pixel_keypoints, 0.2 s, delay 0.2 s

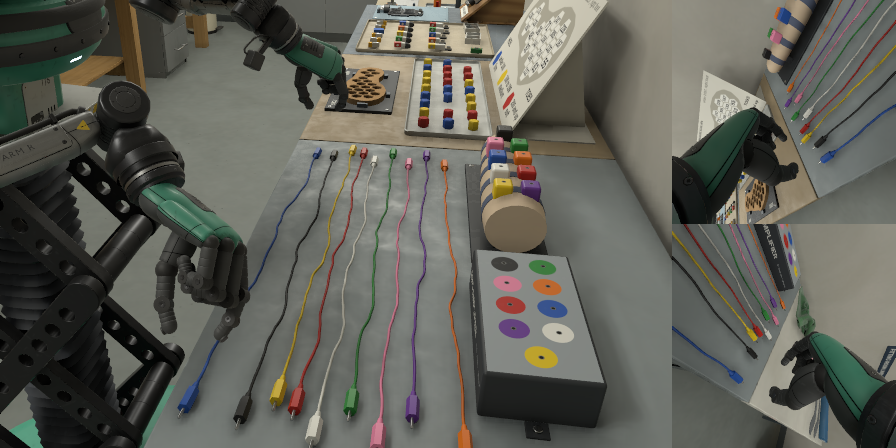R -136 98 647, -12 99 -9, 98 10 -15, 24, tips 15 19 124, 15 72 125, 6 44 74, -10 40 66, -21 39 60. L -20 -219 1200, 6 58 81, -99 -9 14, 24, tips 15 -19 124, 15 -72 125, 6 -44 74, -10 -40 66, -21 -39 60. Base. Camera 508, 1 -87 -49

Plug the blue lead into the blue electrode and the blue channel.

R372482510343657508370662512t501516497i502483496m500500499r500500500l500500498 L480246512476327505492329507t501484497i502518496m500500499r500499499l500500500 B500500500
